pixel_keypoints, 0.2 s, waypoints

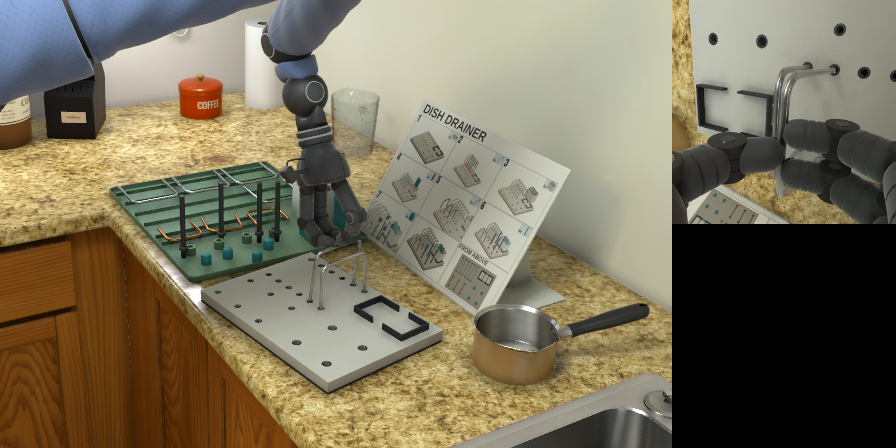R 6 37 1601, 22 97 12, -62 4 79, 0, tips 0 -12 158, 15 9 160, -15 9 160. Base. Camera 839, 4 -90 -43

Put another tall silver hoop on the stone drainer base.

R487431501507532499498533502t500502499i500498499m500497498 B500500500
